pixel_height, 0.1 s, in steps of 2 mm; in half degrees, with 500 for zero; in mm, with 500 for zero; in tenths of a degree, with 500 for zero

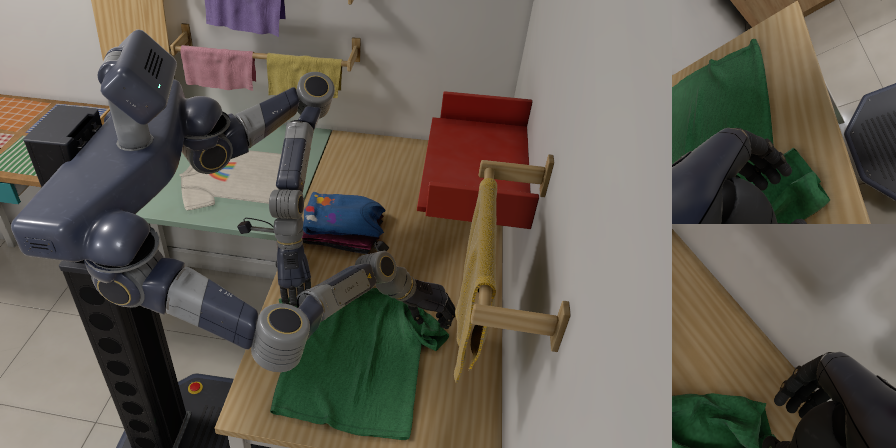R 217 1105 975, 13 99 2, 98 -13 13, 31, tips 15 24 125, 21 69 125, 4 70 125, -12 71 122, -28 74 109. L -124 1118 1079, -4 95 30, -14 -31 94, 44, tips 15 -17 124, 21 -77 126, 4 -76 125, -12 -77 121, -28 -79 110. Base. Camera 1982, 0 64 77, 100 0 0

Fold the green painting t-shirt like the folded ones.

R428317436500502503493t501508498i500496499m500498499r500499500l500498500 L285290429500500500501t500501500i500499499m500500500r500500500l500501500
